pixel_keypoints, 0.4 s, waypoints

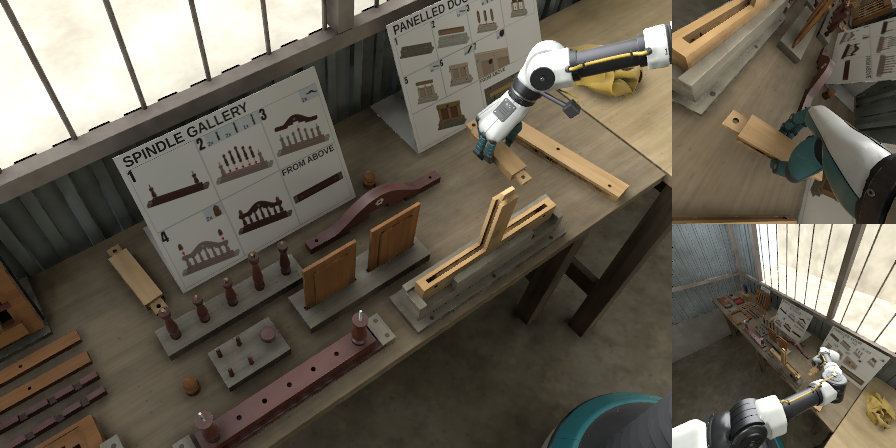R 353 -161 1313, 13 44 89, -84 52 -14, 33, tips 15 22 124, 24 70 126, 7 70 125, -10 41 58, -21 40 53. Base. Camera 1051, 0 -58 -82

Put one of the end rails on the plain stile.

R673347493669362500660384504t502522494i499488497m499489496r500501498l500501498 B500500500
